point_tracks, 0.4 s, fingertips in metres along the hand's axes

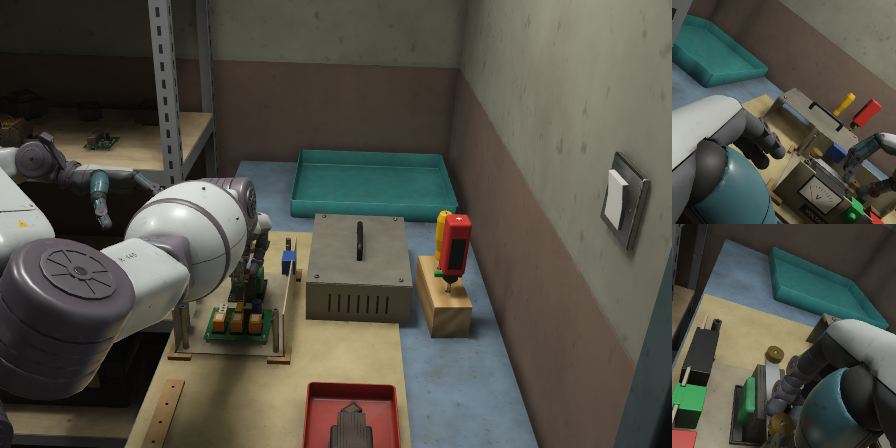R -173 87 1258, -11 82 56, 37 -49 79, 14, tips 21 37 153, 35 72 155, 9 72 154. L -412 -21 1369, 54 70 -47, -80 25 -55, 105, tips 21 5 153, 30 -121 155, 6 -121 154. Base. Camera 1549, 3 -89 -45
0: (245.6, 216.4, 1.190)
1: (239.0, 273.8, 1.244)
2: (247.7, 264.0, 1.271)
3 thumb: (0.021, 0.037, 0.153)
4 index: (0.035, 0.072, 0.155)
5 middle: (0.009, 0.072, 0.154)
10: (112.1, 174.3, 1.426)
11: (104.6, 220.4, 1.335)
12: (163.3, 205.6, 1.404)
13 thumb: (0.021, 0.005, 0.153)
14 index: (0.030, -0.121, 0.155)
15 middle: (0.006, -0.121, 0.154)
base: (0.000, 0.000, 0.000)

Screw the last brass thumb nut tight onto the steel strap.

0: (240.9, 217.4, 1.188)
1: (238.5, 271.4, 1.252)
2: (247.1, 267.1, 1.264)
3 thumb: (0.026, 0.069, 0.141)
4 index: (0.031, 0.055, 0.148)
5 middle: (0.007, 0.056, 0.146)
10: (112.1, 174.3, 1.425)
11: (104.5, 220.5, 1.335)
12: (163.2, 205.6, 1.404)
